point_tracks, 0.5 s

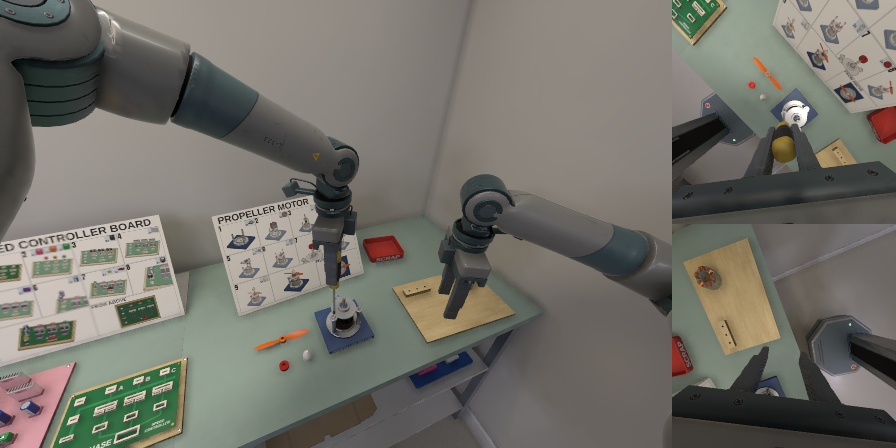R 250 172 589, 0 82 57, -15 56 -81, 56. L -6 110 584, 0 82 57, 20 -56 81, 29. Base. Camera 667, 0 -82 -57
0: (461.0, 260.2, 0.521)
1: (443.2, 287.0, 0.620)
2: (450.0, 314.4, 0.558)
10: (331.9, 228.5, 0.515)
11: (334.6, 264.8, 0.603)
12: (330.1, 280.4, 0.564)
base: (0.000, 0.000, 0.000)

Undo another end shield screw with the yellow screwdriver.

0: (460.7, 260.2, 0.521)
1: (443.1, 287.0, 0.620)
2: (449.8, 314.3, 0.558)
10: (353.6, 221.5, 0.530)
11: (360.5, 264.6, 0.599)
12: (343.6, 265.4, 0.597)
